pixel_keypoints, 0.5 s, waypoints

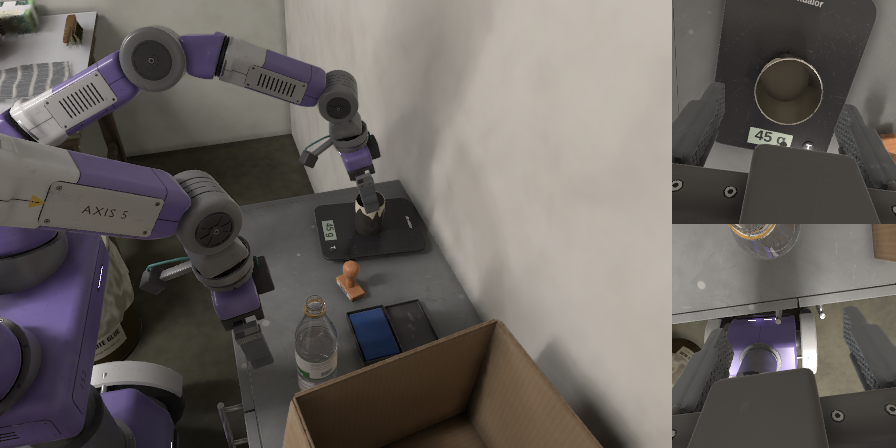R -112 139 701, 14 68 72, 30 66 -68, 94. L 58 -69 1042, 24 67 70, 22 67 -71, 94. Camera 778, 1 -73 -68

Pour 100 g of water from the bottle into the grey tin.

R393643546425643543456736557 L467321473488423471483373475
